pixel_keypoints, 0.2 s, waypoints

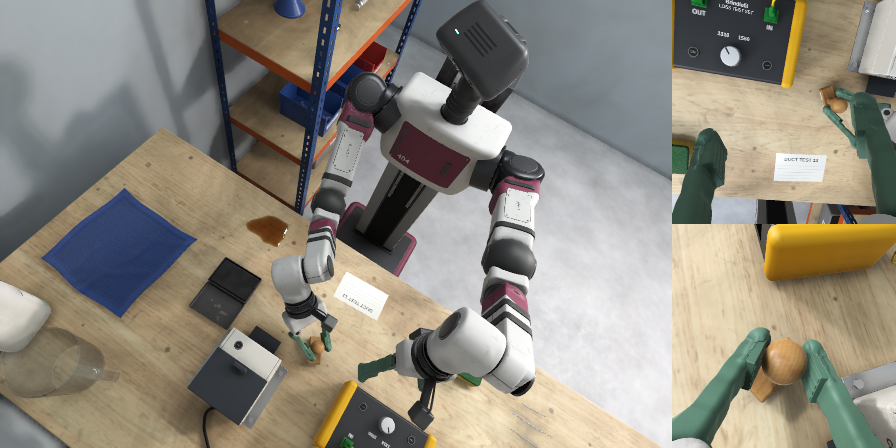R -41 281 829, 25 87 44, -83 42 -36, 24. L 101 265 638, -34 55 77, -94 -25 -24, 100. Camera 1821, 16 -43 -89

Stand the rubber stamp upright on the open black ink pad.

R466623500485680495478688505 L593698500
